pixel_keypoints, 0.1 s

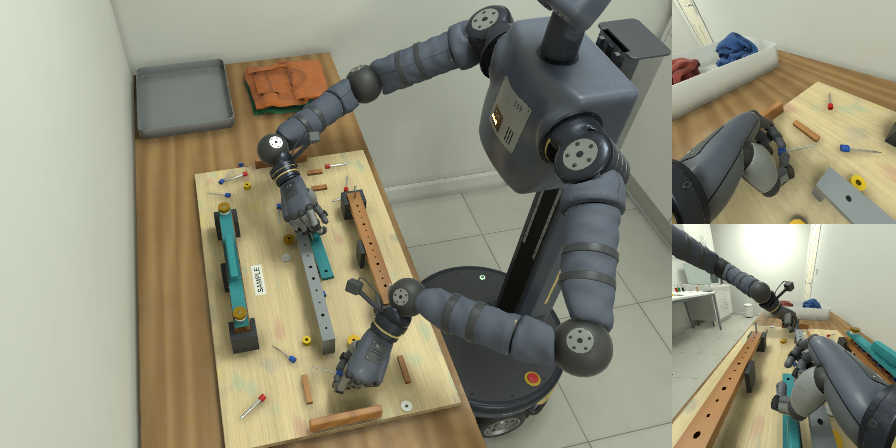R -21 11 1391, 60 71 37, -4 49 -87, 13, tips 17 27 107, 17 67 108, 6 43 74, -10 40 66, -22 39 59. L 1 301 1218, -50 49 72, 23 -73 65, 1, tips 18 -35 105, 18 -57 108, 6 -45 63, -10 -42 56, -22 -41 51. Base. Camera 1143, 1 -67 -75

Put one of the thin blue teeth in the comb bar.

R457448500490499502489512498t500500500i499500500m500500500r500500500l500500500 L532681490502709491501718494t500497498i500504498m500500500r500498499l500500500 B500500500
